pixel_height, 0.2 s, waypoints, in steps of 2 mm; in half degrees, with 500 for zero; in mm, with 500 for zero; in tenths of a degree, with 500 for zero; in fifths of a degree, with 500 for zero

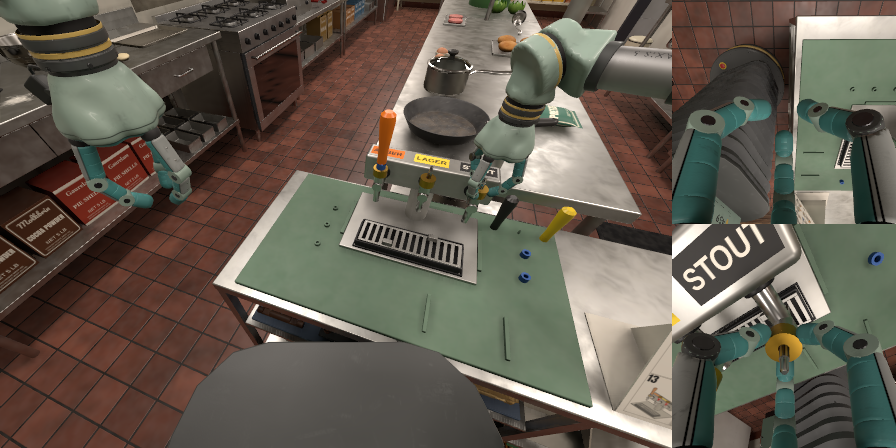R 299 369 430, 0 100 -1, 16 -1 -99, 27, tips 0 -22 146, 19 10 146, -19 12 146. L -229 236 271, 0 100 0, -17 0 98, 28, tips 0 22 147, 19 -11 146, -19 -11 146. Base. Head 0 48. Camera 1382, 0 74 67, 100 0 0

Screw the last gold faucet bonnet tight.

R479187507500576500485t500508496i488495495m511489494 L161189573500500500499t500500500i499500500m500500500 B500500500
